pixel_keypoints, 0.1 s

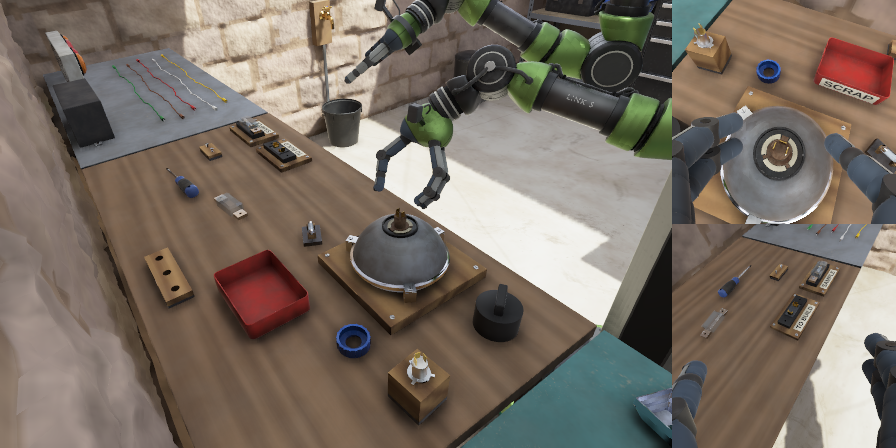R 60 -353 986, -66 38 65, 39 -57 72, 126, tips 0 -75 146, 12 74 147, -12 74 147. L 112 -58 753, -38 93 4, -77 -34 54, 68, tips 0 43 146, 12 -42 147, -12 -42 147. Camera 589, -7 -80 -59

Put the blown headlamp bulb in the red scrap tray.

R566211500 L588352488547443498581462510t500488500i500512500m500512500
